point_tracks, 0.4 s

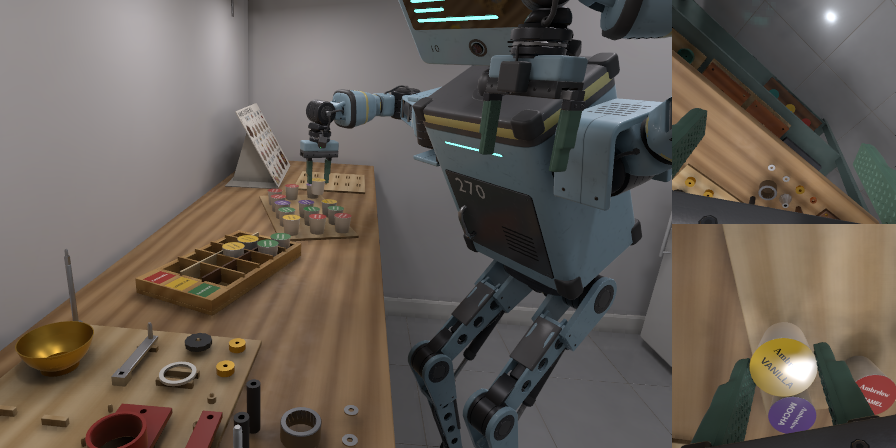R -57 -141 1483, -5 94 33, -93 7 -35, 44. L 244 -94 622, -5 95 31, 45 30 -84, 110. Base. Camera 421, 5 -95 -31
0: (318.6, 140.4, 1.444)
1: (326.7, 178.0, 1.494)
2: (307.3, 178.8, 1.472)
10: (536.1, 56.0, 0.584)
11: (561.3, 161.5, 0.567)
12: (484.0, 144.2, 0.676)
base: (0.000, 0.000, 0.000)

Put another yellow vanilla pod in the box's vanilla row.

0: (311.1, 131.0, 1.364)
1: (319.5, 171.1, 1.414)
2: (299.8, 171.8, 1.392)
10: (536.0, 56.1, 0.584)
11: (561.3, 161.6, 0.567)
12: (483.9, 144.2, 0.676)
